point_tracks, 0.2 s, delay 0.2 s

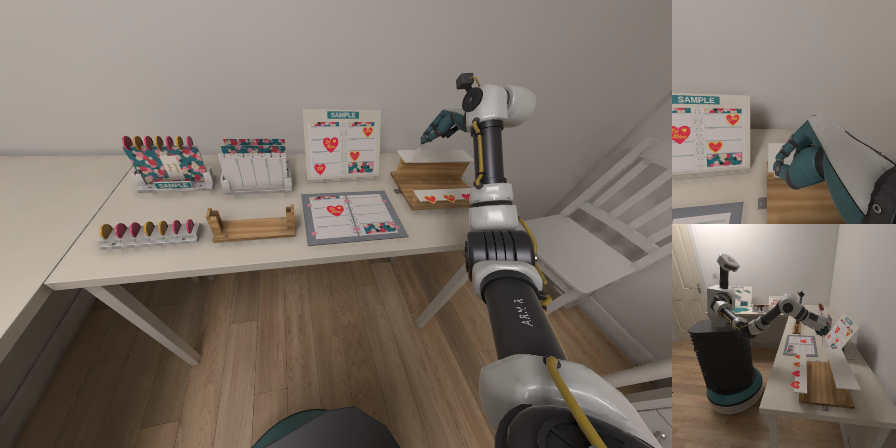R 262 -254 678, -54 39 74, 23 -78 58, 0, tips 16 36 123, 17 49 125, 6 44 68, -10 41 61, -21 40 55. Base. Head -26 34. Camera 1262, 9 -69 -71
0: (463.1, 105.2, 0.588)
1: (424.1, 138.6, 0.672)
2: (424.1, 134.8, 0.683)
3: (0.016, 0.036, 0.123)
4: (0.017, 0.049, 0.125)
5: (0.006, 0.044, 0.068)
6: (-0.010, 0.041, 0.061)
7: (-0.021, 0.040, 0.055)
base: (0.000, 0.000, 0.000)
head: (-0.452, 0.599)

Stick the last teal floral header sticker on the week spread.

0: (448.3, 106.2, 0.584)
1: (414.3, 142.6, 0.670)
2: (415.9, 139.9, 0.683)
3: (0.016, 0.039, 0.124)
4: (0.017, 0.045, 0.123)
5: (0.007, 0.044, 0.067)
6: (-0.011, 0.042, 0.060)
7: (-0.021, 0.040, 0.054)
head: (-0.450, 0.599)
